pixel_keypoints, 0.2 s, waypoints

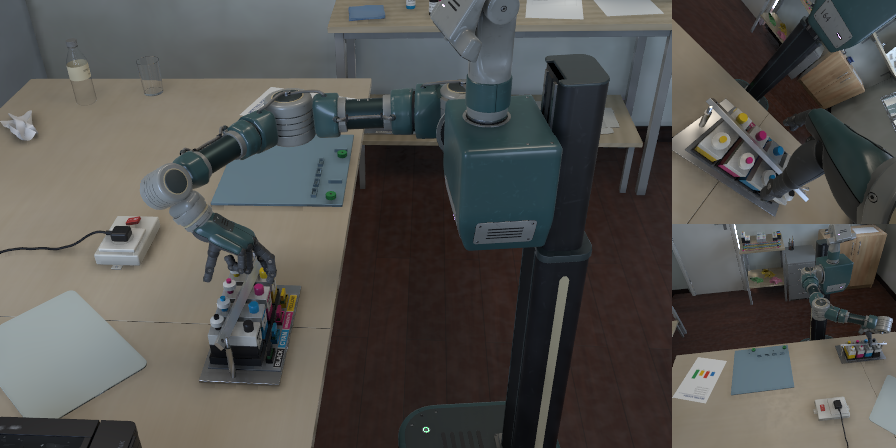R -181 96 1406, 5 88 47, 100 -3 -3, 96, tips 16 -12 123, 24 106 124, 6 105 125, -10 40 66, -21 39 60. Base. Camera 1768, -5 -82 -57

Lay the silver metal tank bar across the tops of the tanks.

R395494499380577503426576500t499520501i500481501m500481500r500500500l501500499 B500499500
